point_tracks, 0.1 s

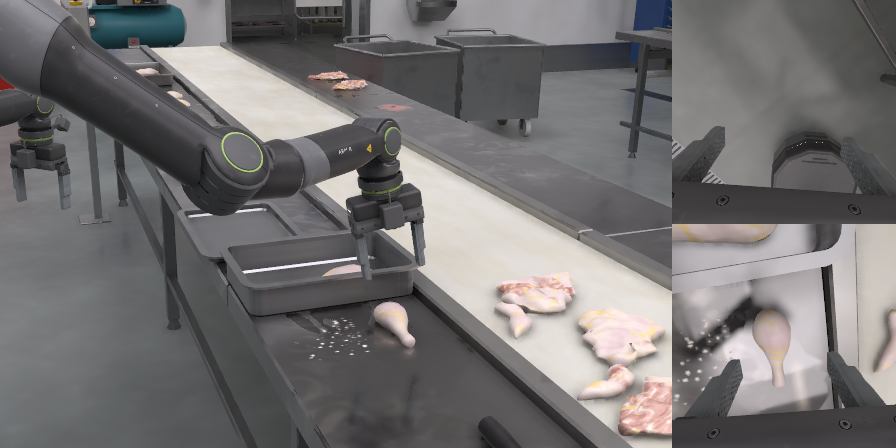R 91 64 1359, 16 92 36, 95 -24 19, 80. L -617 -52 1792, -1 95 32, 91 14 -40, 110. Camera 1455, 1 -95 -32
0: (381.6, 193.2, 1.317)
1: (362.5, 271.2, 1.350)
2: (421.4, 255.5, 1.369)
10: (36.3, 142.5, 1.753)
11: (66.3, 202.4, 1.766)
12: (18.8, 194.1, 1.817)

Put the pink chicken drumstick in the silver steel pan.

0: (381.6, 195.9, 1.318)
1: (362.5, 273.6, 1.351)
2: (421.3, 258.1, 1.370)
10: (36.3, 142.6, 1.753)
11: (66.3, 202.4, 1.766)
12: (18.8, 194.2, 1.817)
